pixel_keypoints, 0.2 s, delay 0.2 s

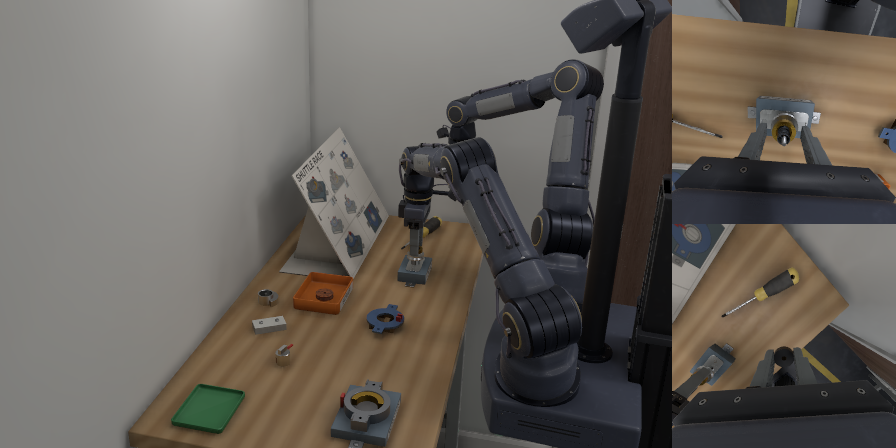R 325 -81 2028, 1 92 40, 84 -22 49, 26. L 199 54 1894, 1 92 40, -27 39 -88, 48. Base. Camera 1737, 0 -92 -40

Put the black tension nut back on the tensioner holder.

R623389500615455501626451499 L580449494 B500500500
